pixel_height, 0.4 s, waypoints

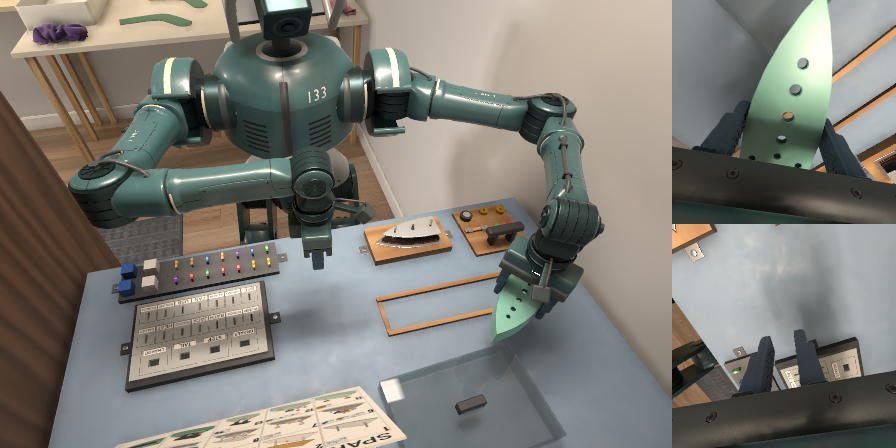R -36 592 448, 0 100 1, 10 1 -99, 23. L 337 628 379, 0 100 -1, -75 1 66, 70. Base. Camera 743, 0 74 67, 100 0 0

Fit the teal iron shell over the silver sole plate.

R317256152 L476282115500551500492 B500500500
